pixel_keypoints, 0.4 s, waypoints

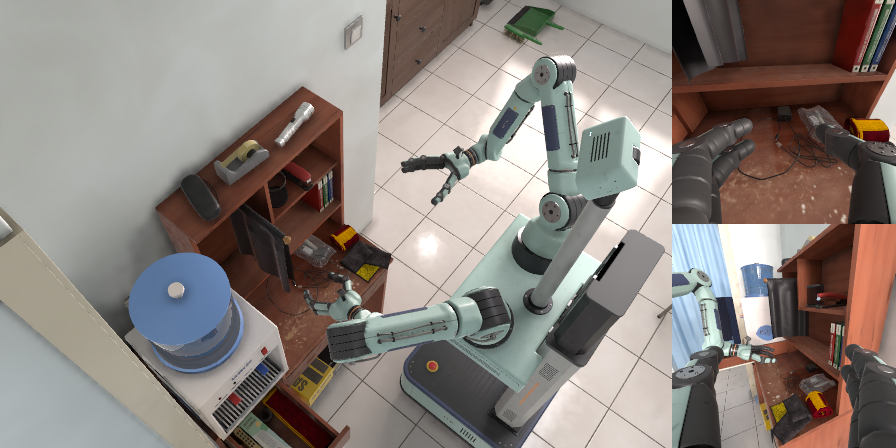R 285 -138 1962, -88 45 -18, -46 -67 58, 152, tips 0 -92 177, 15 90 178, -15 90 178. L -51 214 2003, -61 -40 68, 73 -61 31, 81, tips 0 53 177, 15 -51 178, -15 -51 178. Camera 2614, -2 -54 -84

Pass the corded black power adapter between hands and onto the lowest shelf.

R614414500598462500570414500 L492602571480565567459595563t500500500i500499500m500499500
